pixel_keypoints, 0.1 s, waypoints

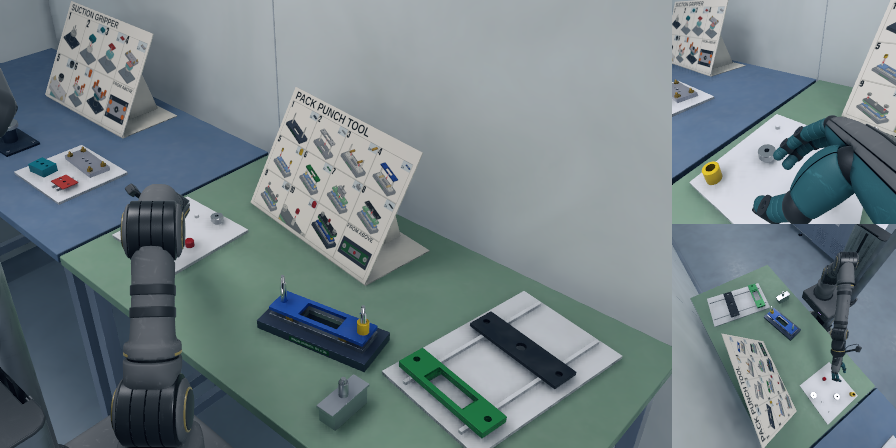R -388 -7 1659, -61 44 66, 48 -46 75, 38, tips 13 14 104, 20 64 106, 6 64 105. Base. Camera 1013, -1 -83 -56

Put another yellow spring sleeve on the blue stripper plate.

R334461518300508517319487519t500501500 B500500500
